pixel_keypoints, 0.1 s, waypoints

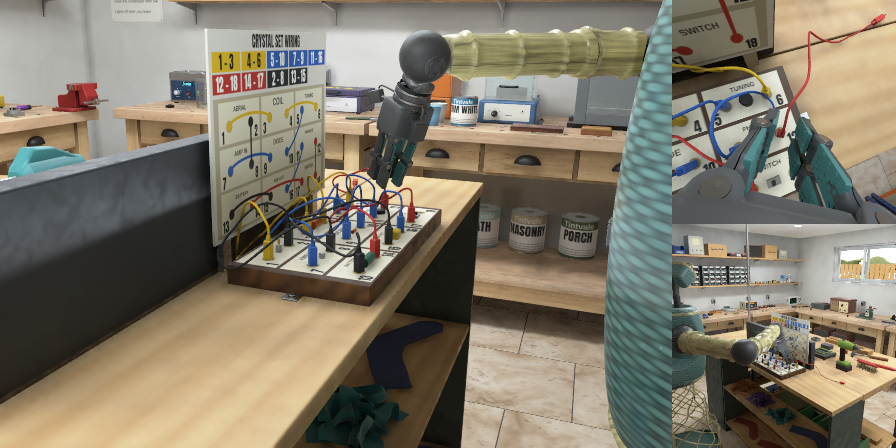R 95 -96 1213, -24 80 56, 83 -13 54, 24. Base. Camera 1219, 2 -96 -27

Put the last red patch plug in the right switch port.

R570309486545402481563400482 B500500499
